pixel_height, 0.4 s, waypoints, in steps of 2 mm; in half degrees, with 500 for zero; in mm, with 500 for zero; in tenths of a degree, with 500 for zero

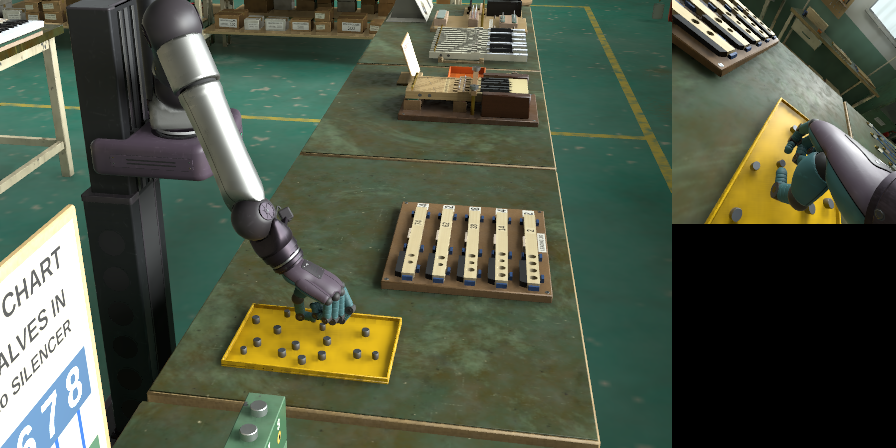R -26 787 1262, 0 100 0, 98 0 -19, 12, tips 17 28 107, 17 66 108, 6 43 74, -10 41 66, -22 40 59. Base. Camera 1621, 0 42 91, 100 0 0

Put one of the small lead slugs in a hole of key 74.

R322328413500500500491t501504500i501491500m500500499r500499500l501499500 B501500500
